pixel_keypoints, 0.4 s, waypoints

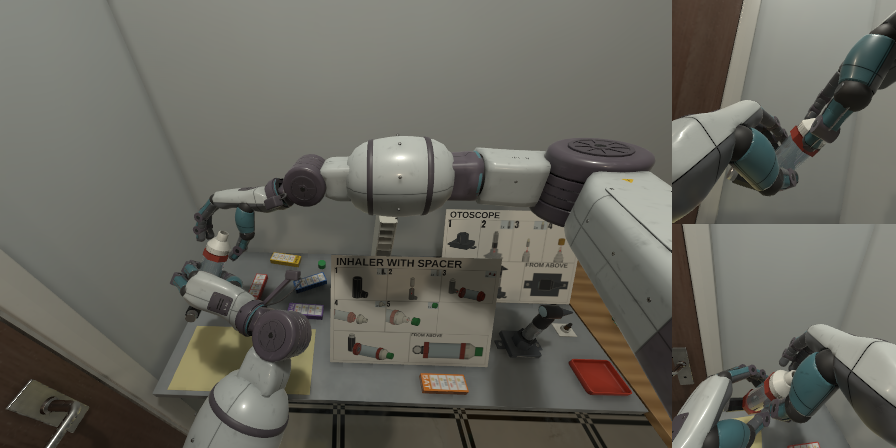R -257 41 571, -45 83 34, -84 -52 16, 61, tips 22 18 153, 34 99 154, 9 98 154. L -291 115 587, -50 -11 86, 80 30 51, 40, tips 24 -25 153, 33 -86 154, 9 -85 155. Base. Camera 738, 0 -76 -65

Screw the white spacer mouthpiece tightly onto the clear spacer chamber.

R407459517401536536369516475t500500500i500500500m500501500 L378600501383576494362570507t503462488i498520494m499518493 B500500500
